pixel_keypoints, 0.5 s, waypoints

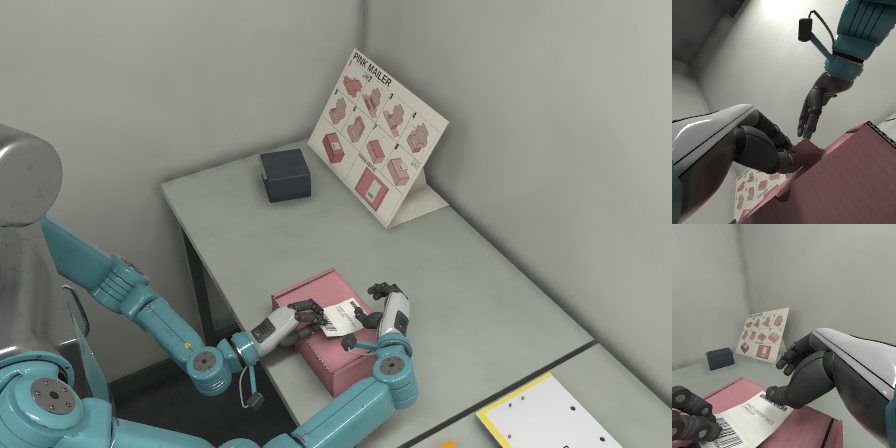R 61 150 1207, -47 -8 88, 62 -73 27, 30, tips 15 24 125, 21 69 126, 4 70 125. L -32 187 1197, 73 2 68, -39 83 39, 0, tips 15 -41 124, 20 -51 125, 4 -53 125. Base. Camera 1037, 0 -75 -66

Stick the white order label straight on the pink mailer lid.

R557637535516634532532603533t500500500i500500500m500499500 L430657504478656503483644503t501492497i499507497m500501499 B500500500
